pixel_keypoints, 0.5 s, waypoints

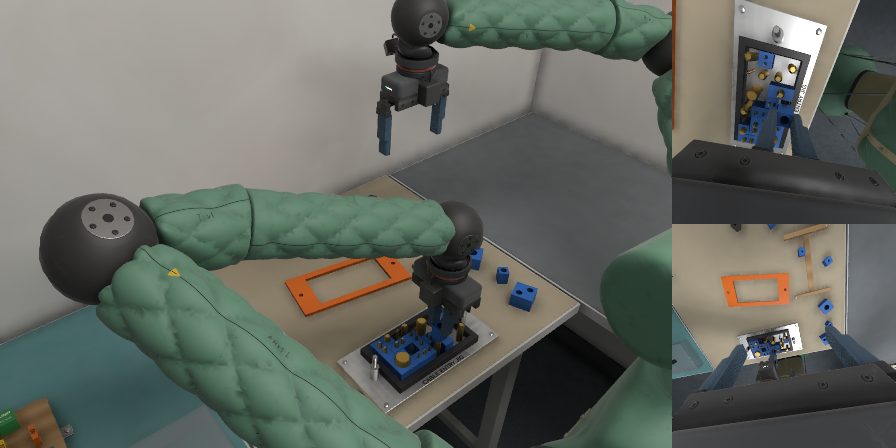R 131 -153 1031, 1 79 61, 80 -37 47, 110. L 180 172 1013, 2 79 61, 60 48 -64, 20. Camera 1653, -1 -79 -61

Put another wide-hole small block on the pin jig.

R578271500545386500600352500 L609578506606659511598648499
